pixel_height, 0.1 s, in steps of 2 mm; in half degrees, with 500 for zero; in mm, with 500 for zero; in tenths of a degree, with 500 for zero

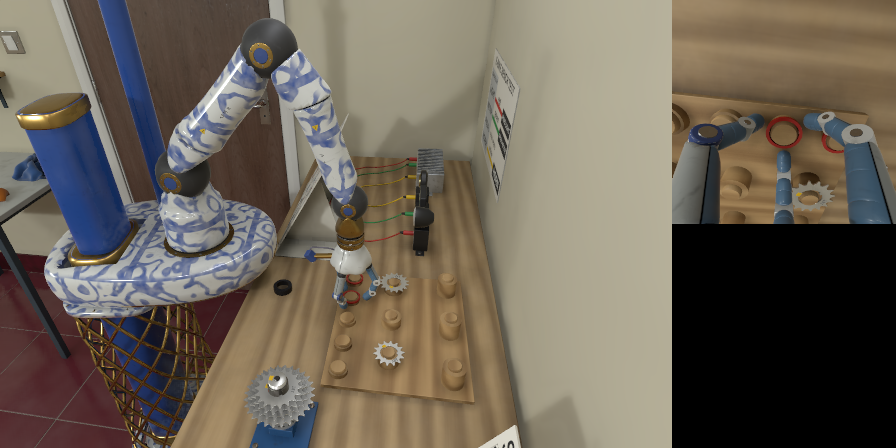R 12 704 768, 0 100 0, 53 0 84, 52, tips 0 -34 147, 30 17 147, -30 17 147. Base. Camera 1553, -2 55 84, 100 3 0

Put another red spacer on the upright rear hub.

R350294424500500500501t500500500i500500500m500500500 B500500500
